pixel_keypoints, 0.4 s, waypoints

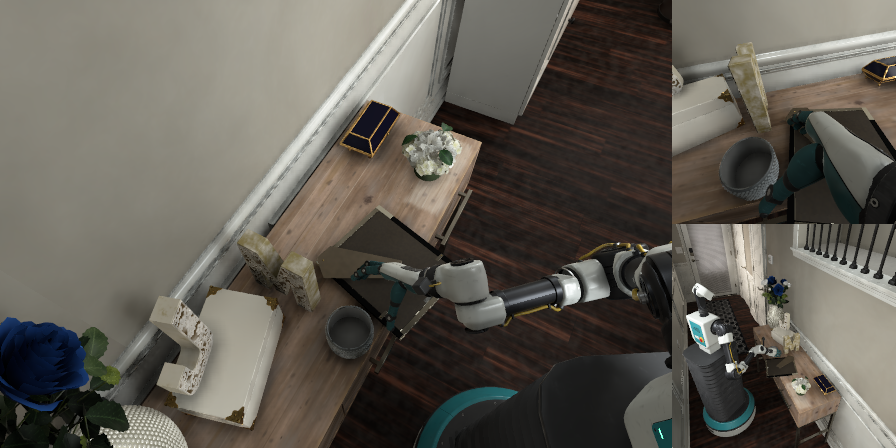R 79 169 972, -51 71 48, -52 -70 49, 96, tips 15 -20 119, 21 116 118, 4 116 119, -13 114 117, -28 110 98. Base. Camera 1798, -6 -51 -86

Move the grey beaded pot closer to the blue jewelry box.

R567562495552651493519590490t501492494i500506496m500506496r500507495l499509493 B500500500
